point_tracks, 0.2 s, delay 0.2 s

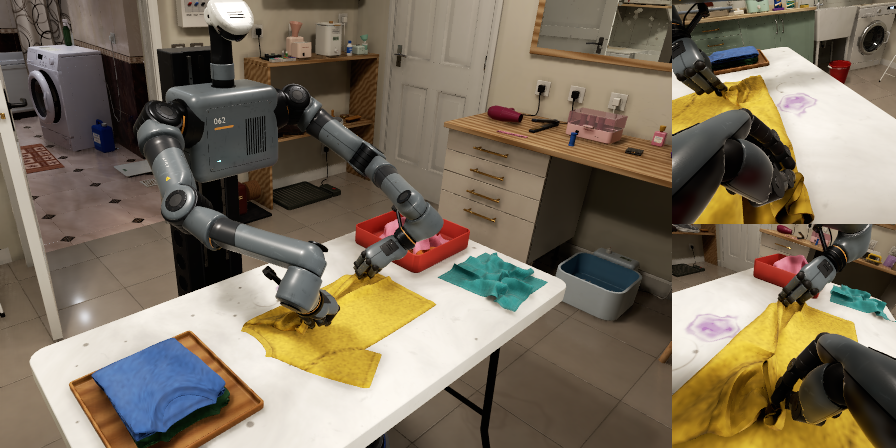R -63 226 1161, -29 71 64, 72 -27 63, 0, tips 9 51 118, 23 41 118, 6 46 64, -14 43 56. L 73 125 1382, -38 61 70, 73 -27 63, 0, tips 17 -42 121, 24 -56 123, 6 -57 123, -14 -43 56. Base. Camera 735, 4 -90 -43
0: (321.8, 288.5, 1.085)
1: (304.2, 323.4, 1.155)
2: (310.8, 319.9, 1.167)
3: (0.009, 0.051, 0.118)
4: (0.023, 0.041, 0.118)
5: (0.006, 0.046, 0.064)
6: (-0.014, 0.043, 0.056)
10: (381.4, 243.4, 1.298)
11: (364.5, 267.7, 1.388)
12: (359.4, 270.1, 1.376)
13: (0.017, -0.042, 0.121)
14: (0.024, -0.056, 0.123)
15: (0.006, -0.057, 0.123)
16: (-0.014, -0.043, 0.056)
base: (0.000, 0.000, 0.000)

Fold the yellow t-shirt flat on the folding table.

0: (323.2, 288.3, 1.082)
1: (306.9, 325.0, 1.150)
2: (313.5, 321.5, 1.162)
3: (0.019, 0.069, 0.109)
4: (0.022, 0.030, 0.110)
5: (0.006, 0.044, 0.065)
6: (-0.013, 0.042, 0.057)
10: (383.3, 244.6, 1.298)
11: (365.6, 268.0, 1.389)
12: (360.5, 270.4, 1.376)
13: (0.019, -0.050, 0.118)
14: (0.024, -0.052, 0.122)
15: (0.006, -0.052, 0.121)
16: (-0.013, -0.043, 0.056)
